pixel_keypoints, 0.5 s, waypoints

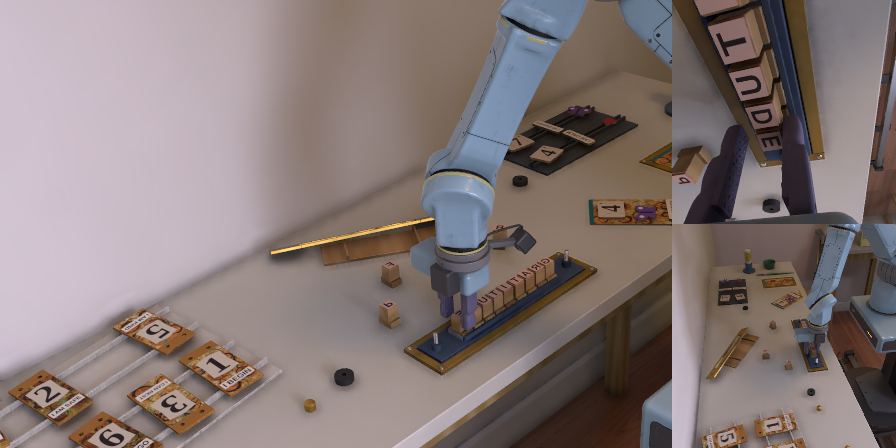R 168 121 1256, 10 86 50, 63 33 -70, 28. Camera 788, -11 -86 -50

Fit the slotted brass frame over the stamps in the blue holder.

R622494493612602493639624493
